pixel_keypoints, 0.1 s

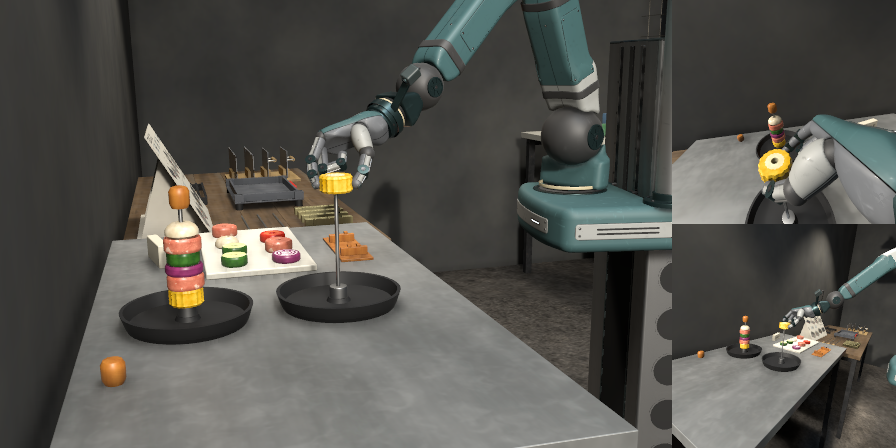R 0 -63 1071, -10 80 -59, -99 -1 15, 27, tips 15 18 124, 15 75 125, 6 45 63. Base. Camera 1200, -3 -98 -21

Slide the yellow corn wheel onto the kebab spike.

R507375506510466507489466505t501511499i501489498m500500500 B500500500
